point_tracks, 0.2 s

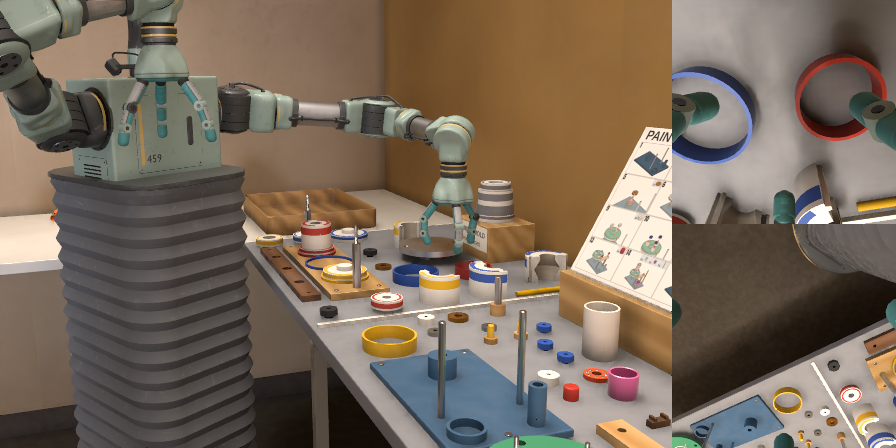R -293 -155 1235, 2 98 21, 67 -17 72, 142, tips 0 -82 147, 71 41 147, -71 41 147. L 263 40 1633, 1 98 21, 84 -12 53, 98, tips 0 57 147, 49 -28 147, -50 -28 146. Base. Camera 473, -2 -98 -21
0: (160.1, 61.7, 1.209)
1: (123.3, 137.1, 1.177)
2: (203.0, 129.6, 1.293)
3: (0.000, -0.082, 0.147)
4: (0.071, 0.041, 0.147)
5: (-0.071, 0.041, 0.147)
10: (452.0, 188.3, 1.607)
11: (469.9, 236.9, 1.664)
12: (430.8, 244.0, 1.601)
13: (0.000, 0.057, 0.147)
14: (0.049, -0.028, 0.147)
15: (-0.050, -0.028, 0.146)
base: (0.000, 0.000, 0.000)

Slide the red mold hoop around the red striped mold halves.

0: (160.0, 61.7, 1.209)
1: (123.4, 137.2, 1.177)
2: (203.0, 129.6, 1.293)
10: (471.8, 194.3, 1.618)
11: (481.9, 240.8, 1.690)
12: (458.6, 251.4, 1.598)
14: (0.050, -0.029, 0.147)
15: (-0.050, -0.029, 0.146)
